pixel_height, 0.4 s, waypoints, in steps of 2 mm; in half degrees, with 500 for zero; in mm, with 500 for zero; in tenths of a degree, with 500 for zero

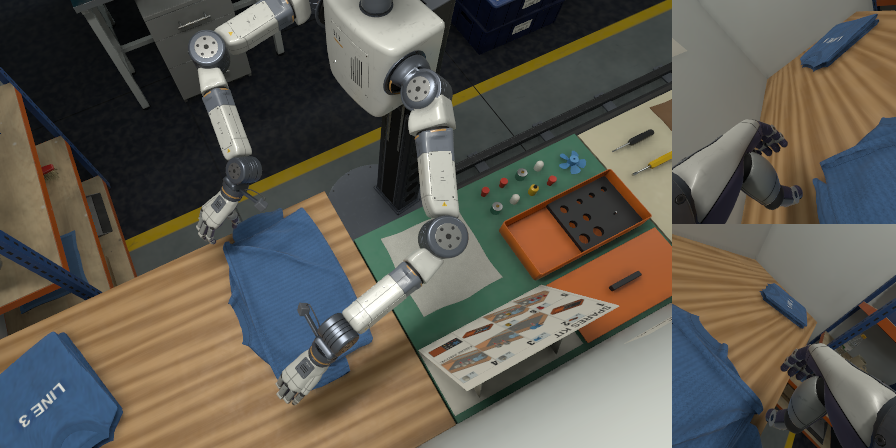R -373 1247 560, -11 99 -9, -76 -14 -64, 59, tips 15 10 124, 21 84 125, 4 84 125, -13 85 121, -28 87 109. L -149 1248 157, -11 99 -9, 76 14 63, 60, tips 14 -9 124, 21 -84 125, 4 -85 125, -12 -85 121, -27 -87 110. Base. Camera 2201, -4 91 42, 100 4 0

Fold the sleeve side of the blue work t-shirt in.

R222231477500500500501t500500500i500500500m500500500r500500500l500500500 L309376456504511494490t500492500i500505500m500504500r500504500l500504500 B500500500
